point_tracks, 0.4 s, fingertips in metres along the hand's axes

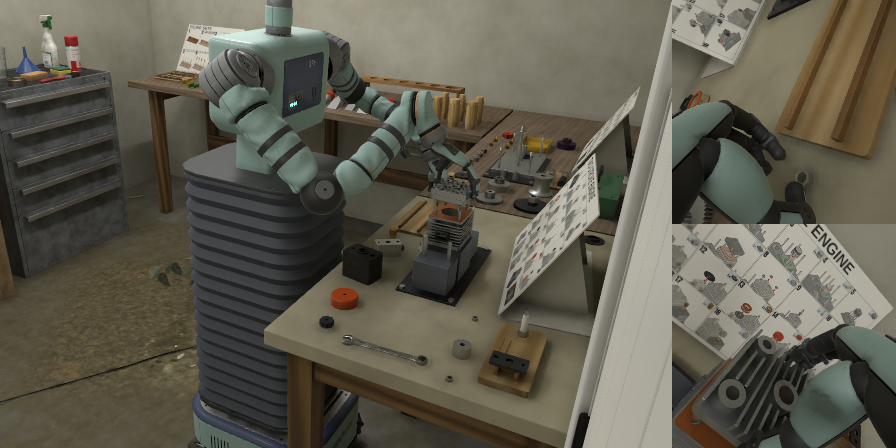R 268 -79 1378, -1 91 42, 89 20 -42, 76, tips 13 -2 104, 18 88 104, 3 85 105. L 312 -81 1862, -3 91 41, -53 -36 77, 13, tips 14 -21 91, 14 -57 92, 5 -37 62. Base. Camera 694, 3 -91 -41
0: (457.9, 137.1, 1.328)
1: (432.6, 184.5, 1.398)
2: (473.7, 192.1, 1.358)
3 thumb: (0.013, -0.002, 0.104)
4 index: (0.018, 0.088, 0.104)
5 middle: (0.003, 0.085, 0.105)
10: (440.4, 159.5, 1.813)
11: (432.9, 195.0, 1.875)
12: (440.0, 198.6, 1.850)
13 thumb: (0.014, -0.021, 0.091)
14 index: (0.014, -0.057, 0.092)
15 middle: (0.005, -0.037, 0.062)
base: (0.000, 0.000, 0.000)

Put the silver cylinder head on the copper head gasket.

0: (454.8, 136.5, 1.322)
1: (435.5, 184.4, 1.394)
2: (470.2, 189.7, 1.359)
3 thumb: (0.015, 0.033, 0.102)
4 index: (0.017, 0.068, 0.109)
5 middle: (0.003, 0.074, 0.105)
10: (440.3, 159.4, 1.813)
11: (432.9, 195.0, 1.875)
12: (439.9, 198.5, 1.850)
15 middle: (0.005, -0.037, 0.061)
